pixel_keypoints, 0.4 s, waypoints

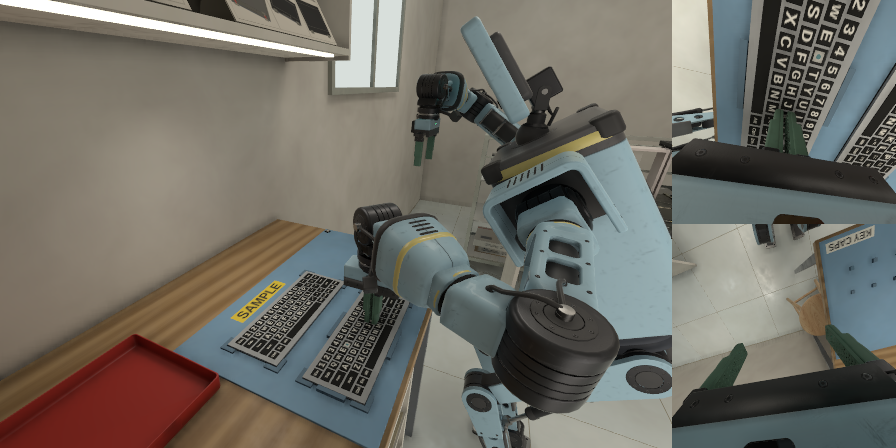R 276 -206 1011, -1 92 40, -51 34 -79, 110. L 74 190 660, -1 92 40, -90 -18 39, 5. Base. Camera 462, 1 -92 -40

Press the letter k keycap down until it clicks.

R591342500 L538559498528631500542637496 B500500500
